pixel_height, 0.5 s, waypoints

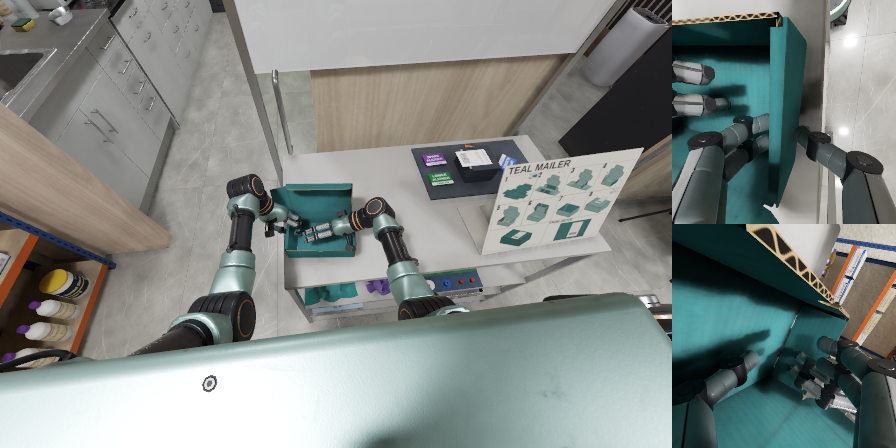R -70 713 360, -83 56 -3, -50 -75 -43, 56, tips 0 -34 144, 12 40 147, -12 40 146. L -152 718 384, 33 94 0, -94 33 -1, 20, tips 0 19 144, 12 -18 146, -12 -19 145. Base. Head -7 60. Camera 754, 0 87 49, 100 0 0

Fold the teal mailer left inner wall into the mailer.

R314237036499500500517t500483501i500500500m500500500 L290232023500500500503t500502500i500499500m500499500 B500500500
